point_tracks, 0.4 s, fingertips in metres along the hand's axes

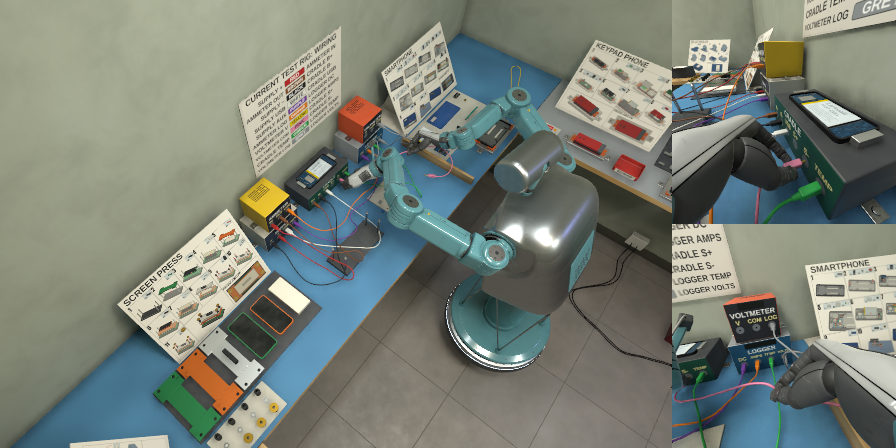R 288 -284 1799, -69 59 43, -36 -79 50, 0, tips 16 41 125, 17 51 125, 6 45 63. L 35 -169 1799, -49 6 87, 64 -65 40, 0, tips 15 -38 124, 16 -60 125, 7 -43 74. Base. Camera 1474, -1 -53 -85
0: (432.2, 130.0, 1.747)
1: (409.5, 152.5, 1.794)
2: (407.3, 148.8, 1.804)
3 thumb: (0.016, 0.041, 0.125)
4 index: (0.017, 0.051, 0.125)
5 middle: (0.006, 0.045, 0.063)
10: (360.3, 175.4, 1.694)
11: (345.5, 178.4, 1.803)
12: (342.3, 181.6, 1.795)
13 thumb: (0.015, -0.038, 0.124)
14 index: (0.016, -0.060, 0.125)
15 middle: (0.007, -0.043, 0.074)
base: (0.000, 0.000, 0.000)

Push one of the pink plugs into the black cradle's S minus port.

0: (432.2, 130.0, 1.747)
1: (409.5, 152.4, 1.794)
2: (407.3, 148.8, 1.804)
3 thumb: (0.016, 0.054, 0.120)
4 index: (0.018, 0.038, 0.120)
10: (360.3, 175.4, 1.695)
11: (345.5, 178.4, 1.803)
12: (342.3, 181.6, 1.795)
13 thumb: (0.018, -0.063, 0.113)
14 index: (0.021, -0.034, 0.114)
15 middle: (0.007, -0.044, 0.068)
